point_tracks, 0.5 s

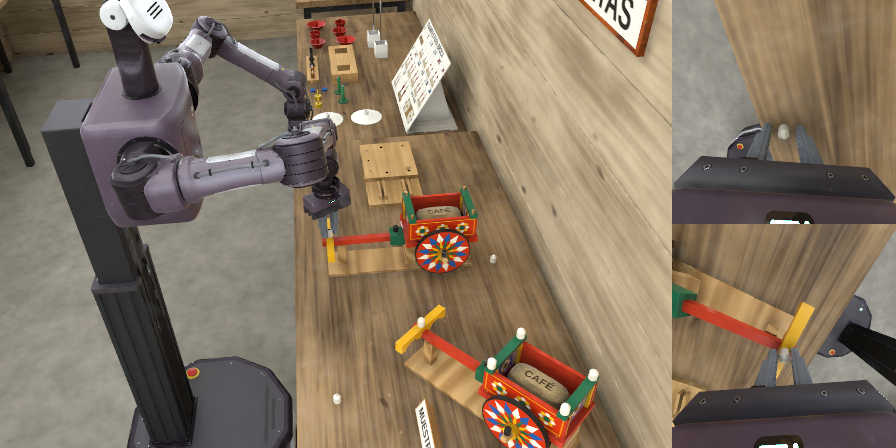R -17 17 1646, 5 78 62, -83 38 -41, 19. L -107 -187 2082, 5 78 62, 96 14 -26, 35. Base. Camera 1153, -5 -78 -62
0: (325.3, 191.6, 1.572)
1: (334.6, 226.8, 1.654)
2: (321.9, 232.7, 1.638)
10: (298.7, 132.9, 2.008)
11: (310.0, 166.2, 2.075)
12: (294.1, 164.2, 2.089)
base: (0.000, 0.000, 0.000)

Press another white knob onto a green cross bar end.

0: (325.5, 191.3, 1.571)
1: (336.5, 225.8, 1.656)
2: (320.2, 233.3, 1.635)
10: (298.7, 132.8, 2.006)
11: (305.0, 165.5, 2.078)
12: (299.1, 164.8, 2.083)
